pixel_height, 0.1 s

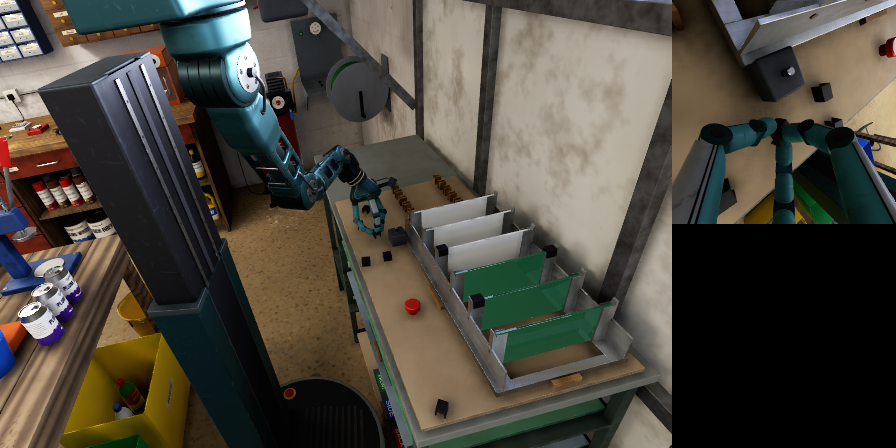R 25 711 979, 19 82 -54, -69 -28 -67, 12, tips 0 -18 152, 6 3 147, -16 9 151. Base. Camera 766, -8 57 82, 99 14 0

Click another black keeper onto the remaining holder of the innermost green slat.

R376224083506513499488t500510496i500500501m512492494 B500500500
